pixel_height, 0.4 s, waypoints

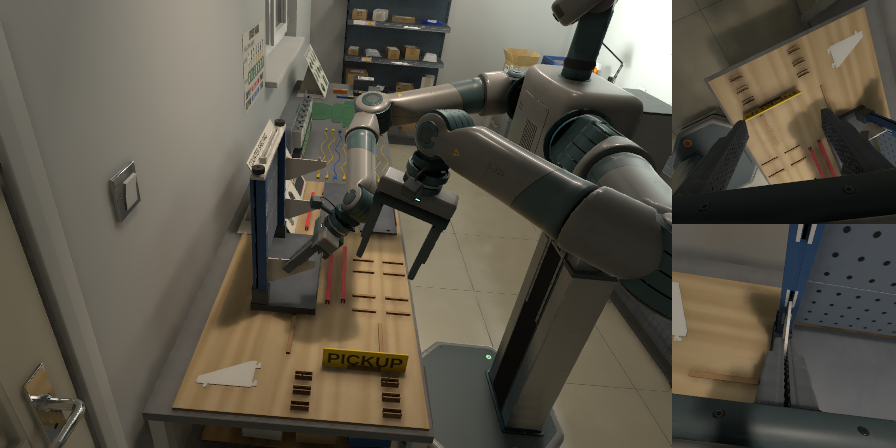R -71 706 918, -64 77 2, 4 0 100, 2. L 129 479 658, -20 98 7, -93 -21 31, 90. Base. Camera 861, 4 53 85, 100 -7 0

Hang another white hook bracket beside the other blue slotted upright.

R287265155500500500524 L386260381 B500500500
